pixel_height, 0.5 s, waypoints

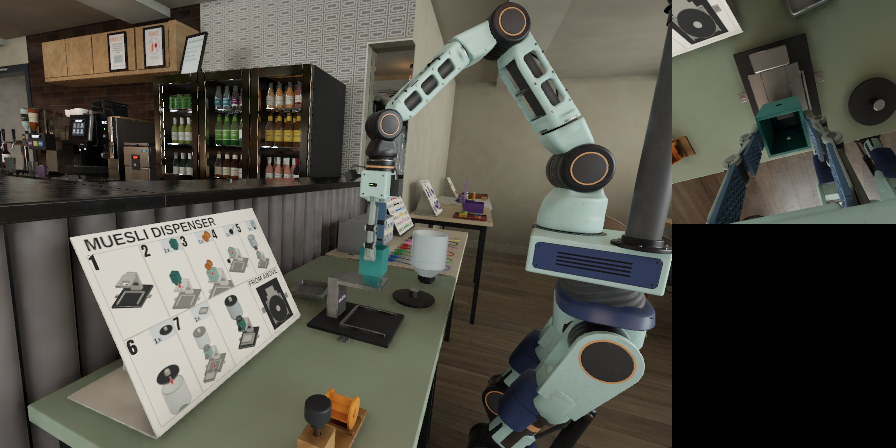R 101 188 761, 0 100 1, 40 -1 92, 54. Base. Camera 383, 1 17 98, 100 -5 0

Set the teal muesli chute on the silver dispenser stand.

R373256174500500500487 B500500500
